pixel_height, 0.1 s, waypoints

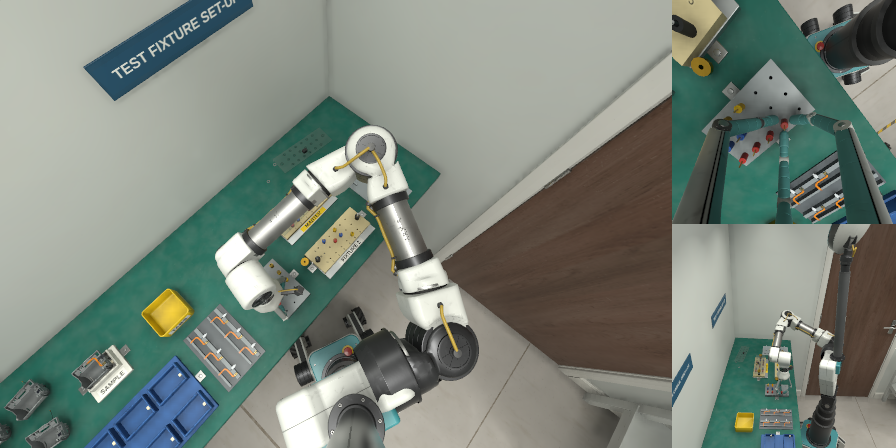R -170 904 100, 0 100 -1, -41 -1 -91, 19, tips 0 -16 200, 14 8 199, -14 8 199. Base. Camera 936, 0 93 36, 100 0 0

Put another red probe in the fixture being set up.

R277302032500500500491t500505499i496498500m504498499 B500500500
